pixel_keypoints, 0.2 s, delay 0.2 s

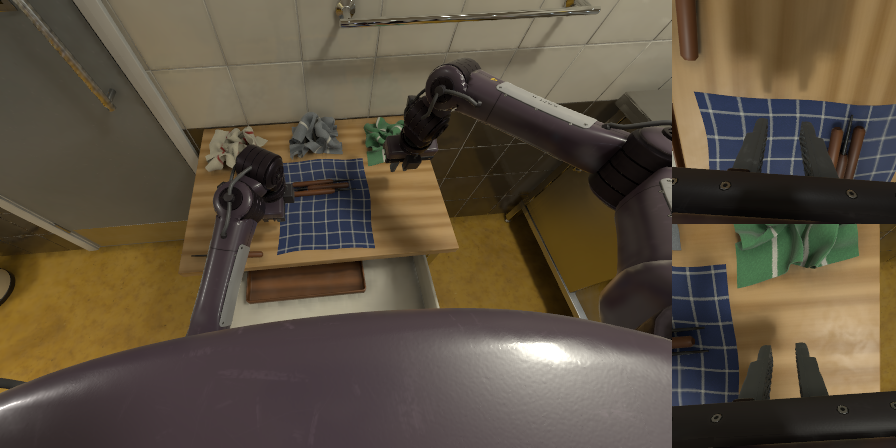R 166 -152 730, -3 23 97, 99 -9 5, 22. L -139 -33 696, -1 33 95, -7 -94 33, 30. Base. Camera 787, 0 -47 -88

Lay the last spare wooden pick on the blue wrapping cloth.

R575378500 L403475460419491466418520463 B500500500
